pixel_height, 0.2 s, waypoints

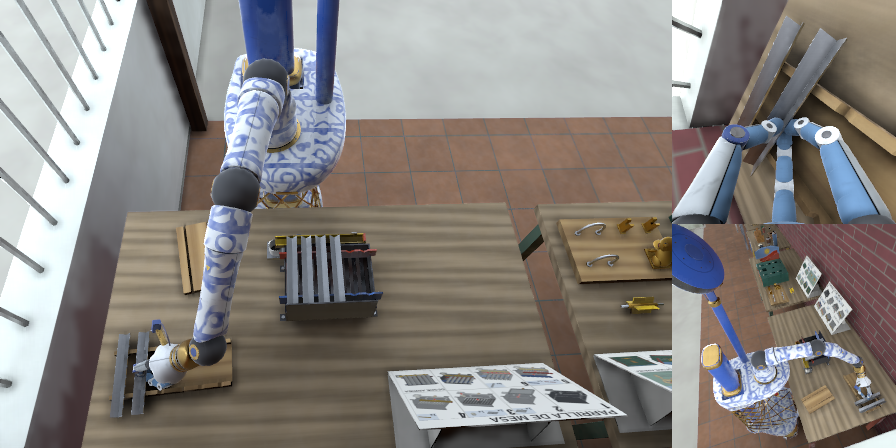R -388 1087 181, -70 71 -9, 70 71 9, 0, tips 0 -9 146, 5 4 145, -5 4 146. Base. Camera 1114, 5 87 48, 100 -6 0

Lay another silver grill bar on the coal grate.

R145372034500500500524t500521487i475485478m526484478 B500500500
